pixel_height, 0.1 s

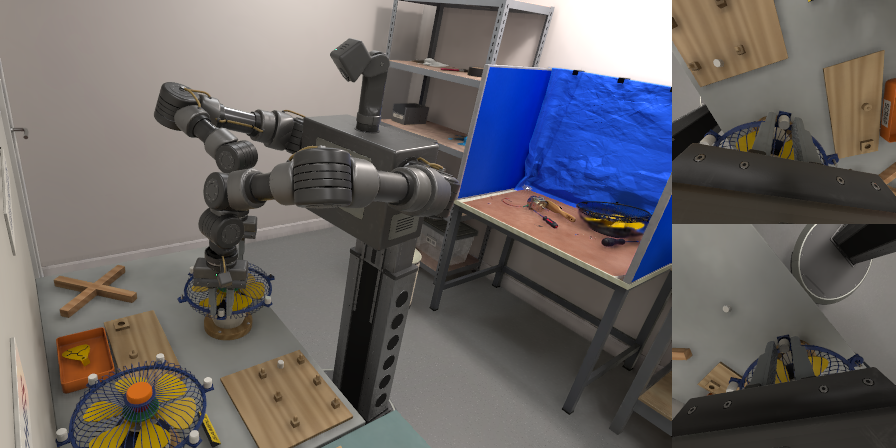R -210 631 1072, 0 100 0, 100 0 7, 21. L -192 631 838, 0 100 0, -100 0 -8, 24. Base. Camera 768, 5 42 91, 99 -11 0

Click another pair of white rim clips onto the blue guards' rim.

R234257138500500500508 L220308137500500500505 B500500500
